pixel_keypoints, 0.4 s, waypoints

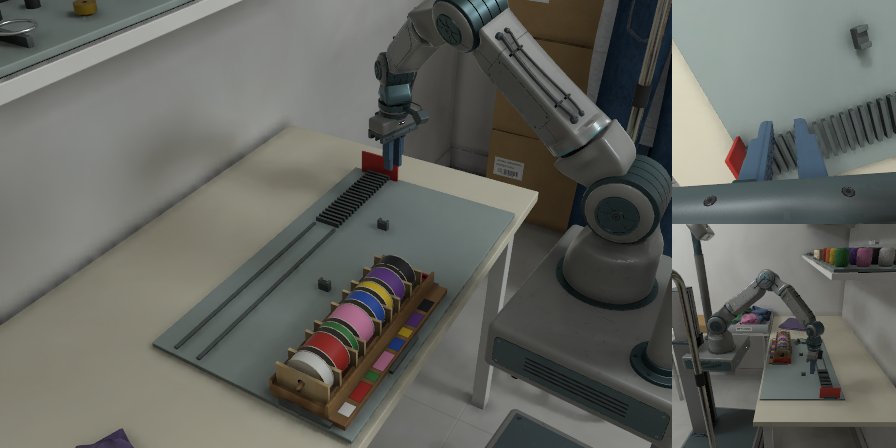R 128 -139 1570, 2 83 56, -75 38 -53, 17. Base. Camera 897, -2 -82 -57

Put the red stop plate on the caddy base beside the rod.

R554317557556382557549391554
